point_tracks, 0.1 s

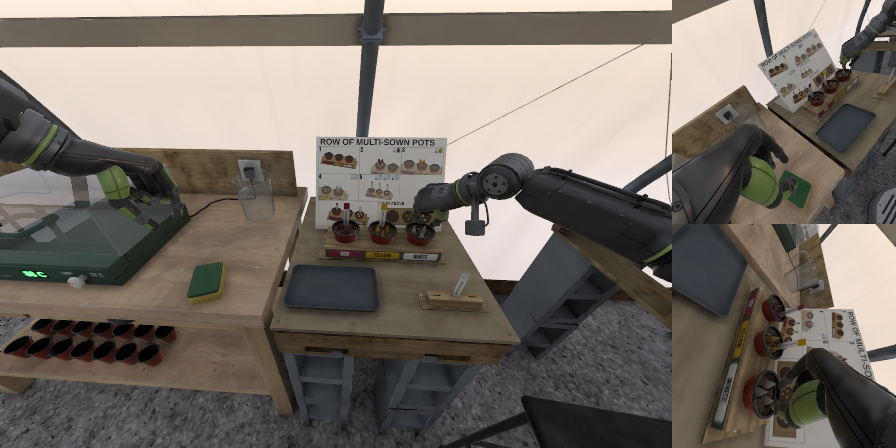R 238 -5 589, 22 49 84, -87 -30 40, 7, tips 15 31 125, 16 62 126, 6 44 74, -10 40 66, -21 39 60. L -285 -11 371, 24 85 47, -40 53 -75, 12, tips 15 -28 124, 15 -66 125, 6 -43 75, -10 -40 66, -21 -39 60. Base. Camera 461, 0 -81 -59
0: (432.2, 193.4, 0.488)
1: (430.7, 222.5, 0.584)
2: (420.3, 219.5, 0.594)
3: (0.015, 0.031, 0.125)
4: (0.016, 0.062, 0.126)
5: (0.006, 0.044, 0.074)
6: (-0.010, 0.040, 0.066)
7: (-0.021, 0.039, 0.060)
10: (112.0, 142.8, 0.315)
11: (153.6, 221.5, 0.359)
12: (172.3, 211.7, 0.383)
13: (0.015, -0.028, 0.124)
14: (0.015, -0.066, 0.125)
15: (0.006, -0.043, 0.075)
16: (-0.010, -0.040, 0.066)
17: (-0.021, -0.039, 0.060)
base: (0.000, 0.000, 0.000)

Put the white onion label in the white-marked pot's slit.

0: (435.1, 190.3, 0.473)
1: (435.4, 223.5, 0.562)
2: (424.4, 219.3, 0.576)
3: (0.015, 0.030, 0.125)
4: (0.015, 0.063, 0.126)
7: (-0.021, 0.039, 0.059)
10: (111.9, 142.7, 0.315)
11: (153.6, 221.5, 0.359)
12: (172.3, 211.7, 0.383)
14: (0.015, -0.065, 0.126)
17: (-0.021, -0.039, 0.059)
